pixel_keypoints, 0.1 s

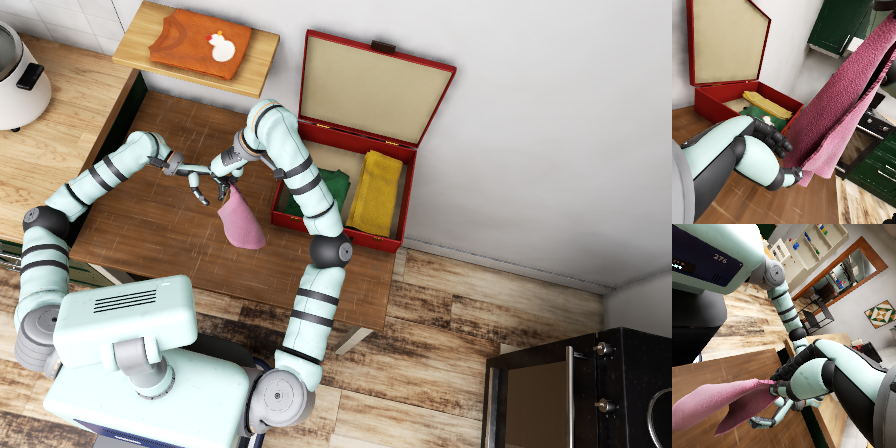R -229 -90 943, -14 33 93, -95 22 -22, 0, tips 12 32 105, 19 43 106, 4 39 104. L -315 -64 1131, 37 92 12, -84 39 -37, 23, tips 13 -22 104, 18 -57 105, 4 -58 105. Base. Camera 2036, 12 -38 -92

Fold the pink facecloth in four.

R387396500t505535481i496476487m501491495 L363397500373467502387461499t500494499i500503499m500502499 B500500500
